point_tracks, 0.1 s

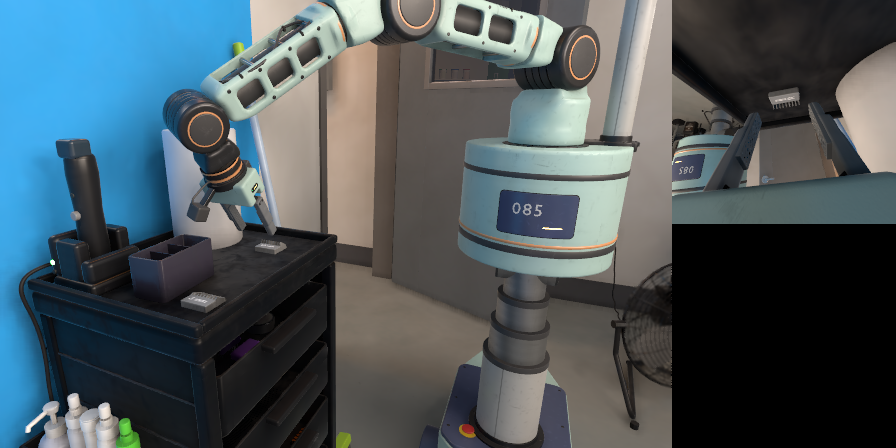R -144 8 750, 24 67 70, -91 -11 41, 56. Camera 1118, 0 -96 -28
0: (227.7, 178.2, 0.666)
1: (273.0, 230.0, 0.735)
2: (238.4, 225.2, 0.766)

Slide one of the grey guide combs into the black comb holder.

0: (230.5, 190.3, 0.673)
1: (278.4, 234.8, 0.748)
2: (244.4, 229.7, 0.780)
